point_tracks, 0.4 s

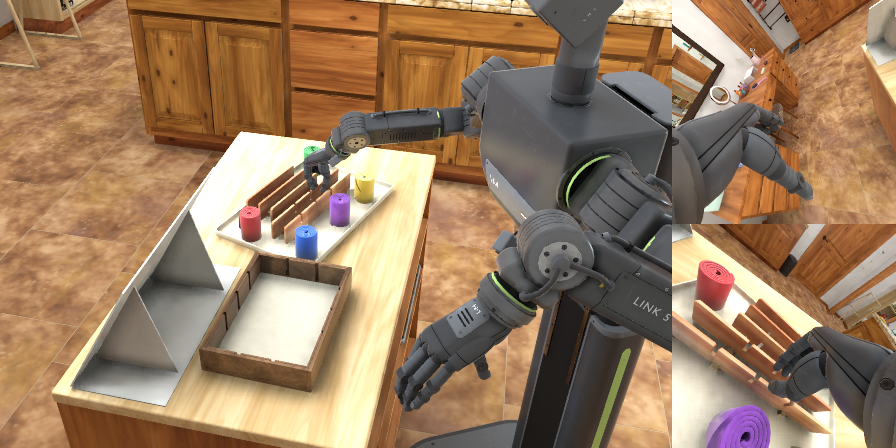R -49 -94 1814, -2 82 57, -86 -31 42, 13, tips 12 21 105, 18 46 106, 3 47 105, -8 34 55, -18 33 50. L 122 177 826, -1 82 57, 96 -15 23, 81, tips 13 10 103, 18 -89 104, 3 -90 105, -11 -90 102, -24 -88 86. Base. Camera 1809, 1 -82 -57
0: (315.4, 142.3, 1.745)
1: (321.0, 186.9, 1.807)
2: (309.8, 183.1, 1.821)
3: (0.012, 0.021, 0.105)
4: (0.018, 0.046, 0.106)
5: (0.003, 0.047, 0.105)
6: (-0.008, 0.034, 0.055)
7: (-0.018, 0.033, 0.050)
10: (453.5, 298.6, 0.758)
11: (483.5, 371.0, 0.838)
12: (400.9, 388.6, 0.815)
13: (0.013, 0.010, 0.103)
14: (0.018, -0.089, 0.104)
15: (0.003, -0.090, 0.105)
16: (-0.011, -0.090, 0.102)
17: (-0.024, -0.088, 0.086)
base: (0.000, 0.000, 0.000)

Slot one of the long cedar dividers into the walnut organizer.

0: (316.0, 148.4, 1.754)
1: (321.5, 192.5, 1.816)
2: (310.4, 188.7, 1.830)
4: (0.018, 0.046, 0.105)
7: (-0.018, 0.033, 0.049)
10: (453.7, 298.4, 0.758)
11: (483.7, 370.8, 0.838)
12: (401.1, 388.4, 0.815)
